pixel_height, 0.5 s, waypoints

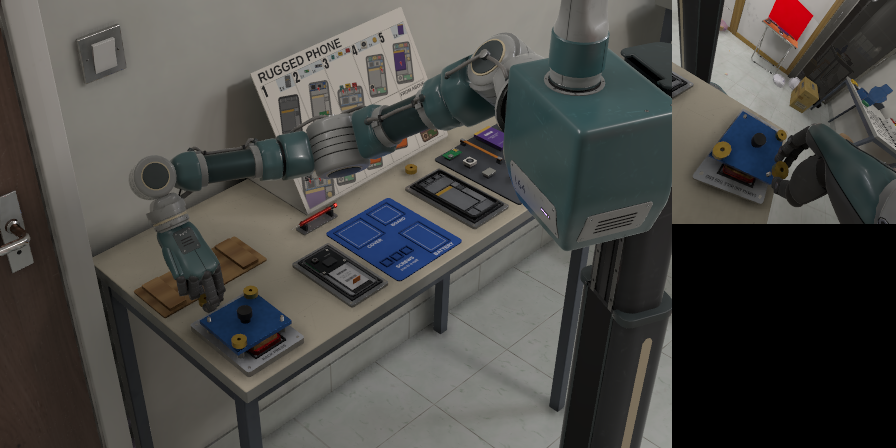R -245 1117 1301, 1 100 1, 59 0 -81, 18, tips 14 29 124, 24 61 126, 6 62 125, -10 43 56, -22 42 51. Base. Camera 1205, -1 60 80, 100 2 0

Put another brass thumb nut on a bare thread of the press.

R207308065500500501485t502512497i499494498m500495498r500500500l500500500 B500500500
